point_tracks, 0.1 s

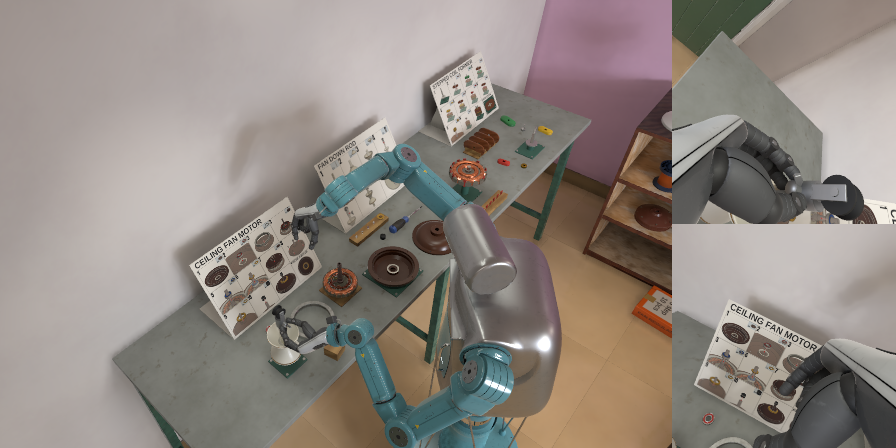R -94 49 1540, -12 88 45, -70 -40 59, 31, tips 15 15 124, 15 79 125, 7 44 74. L -141 293 1517, -74 -45 50, 51 -86 -2, 12, tips 16 -33 124, 24 -59 125, 6 -61 125. Base. Camera 1488, -4 -71 -70
0: (306.9, 202.7, 1.486)
1: (308.8, 243.5, 1.525)
2: (297.0, 236.2, 1.555)
3: (0.015, 0.015, 0.124)
4: (0.015, 0.079, 0.125)
5: (0.007, 0.044, 0.074)
10: (316.0, 348.9, 1.457)
11: (288.9, 320.2, 1.517)
12: (283.2, 329.8, 1.518)
13: (0.016, -0.033, 0.124)
14: (0.024, -0.059, 0.125)
15: (0.006, -0.061, 0.125)
base: (0.000, 0.000, 0.000)

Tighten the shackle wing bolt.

10: (316.1, 349.1, 1.457)
11: (288.8, 321.4, 1.519)
12: (283.4, 328.9, 1.516)
13: (0.016, -0.036, 0.124)
14: (0.023, -0.055, 0.125)
15: (0.006, -0.057, 0.125)
